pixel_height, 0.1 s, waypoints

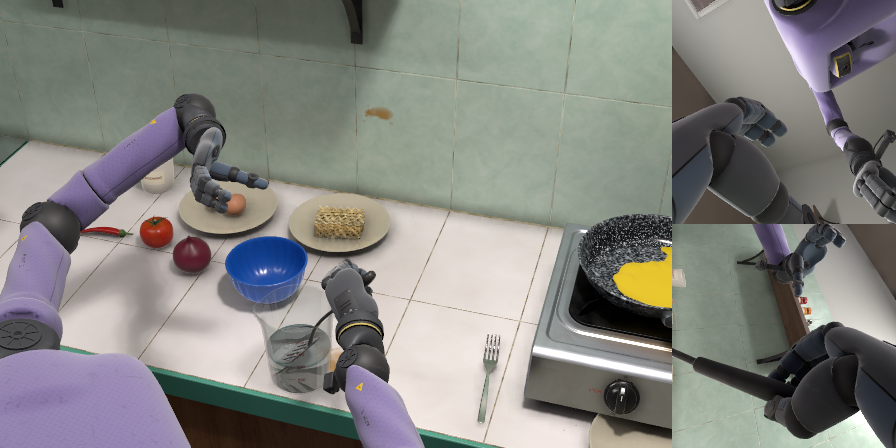R 8 932 1169, 38 38 85, -55 -64 53, 6, tips 16 27 105, 26 49 106, 7 49 106. L -163 815 1249, 81 23 -55, 49 27 83, 83, tips 16 11 104, 26 -92 107, 7 -92 107. Camera 1181, -2 57 82, 100 3 0

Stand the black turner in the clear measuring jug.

R358286246500500500494t509535482i500476485m500486493 L240190366500499501500t500500500i500500500m500500500
